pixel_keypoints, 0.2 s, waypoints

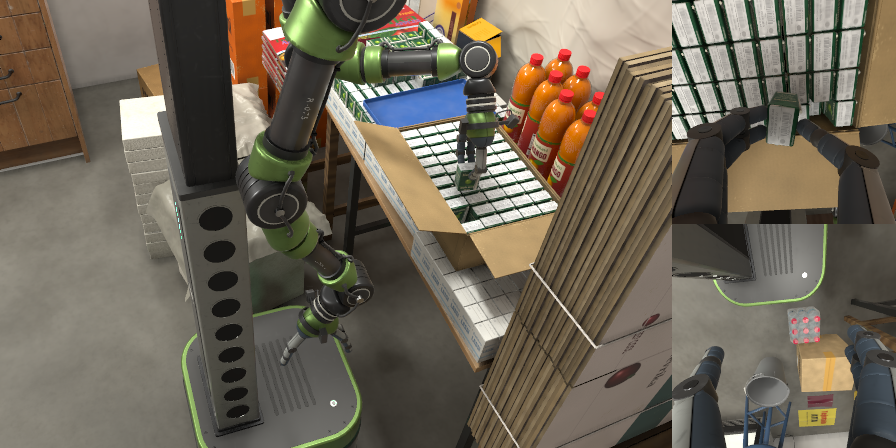R -45 288 1487, -5 69 73, 94 -20 26, 126, tips 0 -75 146, 12 74 147, -12 74 147. L 292 -123 1436, -2 68 74, 16 73 -67, 29, tips 0 22 144, 12 -24 146, -12 -24 146. Base. Camera 1976, 5 -69 -72

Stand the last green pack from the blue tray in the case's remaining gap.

R481643500i500500500m500500500 L644375474636451476630435470t500494498i500505498m500505499 B500500500
